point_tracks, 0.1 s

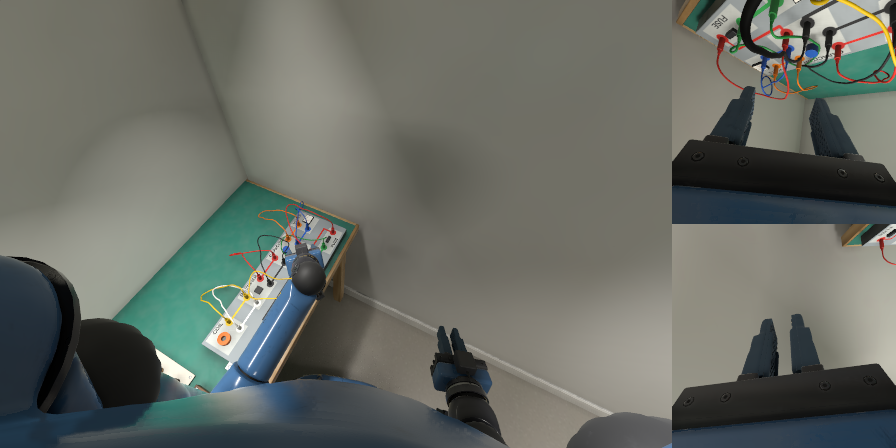R 253 251 611, 14 -43 89, -99 -13 9, 18. L -103 85 817, -19 -16 97, -96 23 -15, 61. Base. Camera 919, 0 -57 -82
0: (461.9, 385.6, 0.504)
1: (455.7, 335.7, 0.610)
2: (438.3, 332.9, 0.613)
10: (304.2, 263.3, 0.701)
11: (287.8, 254.5, 0.811)
12: (314.0, 248.0, 0.823)
base: (0.000, 0.000, 0.000)

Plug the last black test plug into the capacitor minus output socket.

0: (461.9, 385.7, 0.504)
1: (455.8, 335.8, 0.609)
2: (438.3, 333.0, 0.613)
10: (309.6, 258.6, 0.679)
11: (286.6, 251.6, 0.786)
12: (323.8, 242.4, 0.804)
